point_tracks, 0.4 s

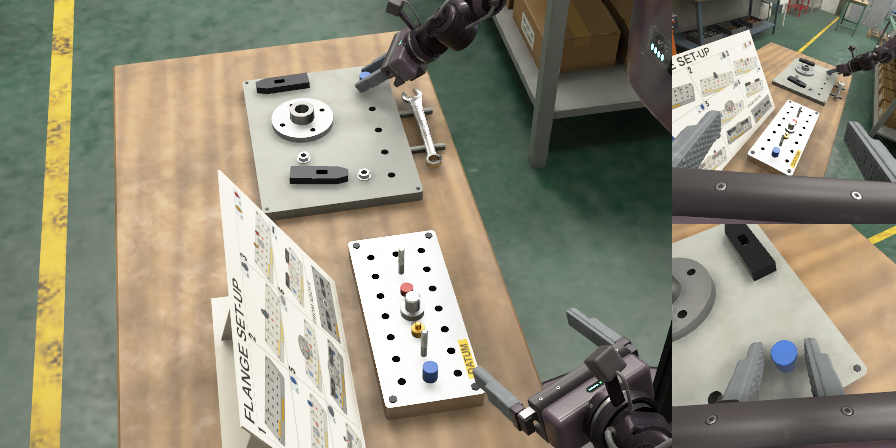R 56 -270 1938, -70 34 63, 27 -69 67, 35. L 202 130 1082, -45 -39 80, 85 -47 25, 110. Base. Camera 1208, -4 -70 -71
0: (413.9, 48.3, 1.863)
1: (361.4, 86.0, 1.919)
2: (368.9, 68.1, 1.957)
10: (607.4, 411.0, 0.986)
11: (580.2, 317.8, 1.098)
12: (479.4, 381.2, 1.066)
base: (0.000, 0.000, 0.000)

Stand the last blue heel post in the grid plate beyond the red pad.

0: (413.4, 48.3, 1.862)
1: (363.4, 80.3, 1.930)
2: (366.2, 73.8, 1.944)
10: (607.2, 411.1, 0.986)
11: (580.1, 317.9, 1.098)
12: (479.2, 381.2, 1.066)
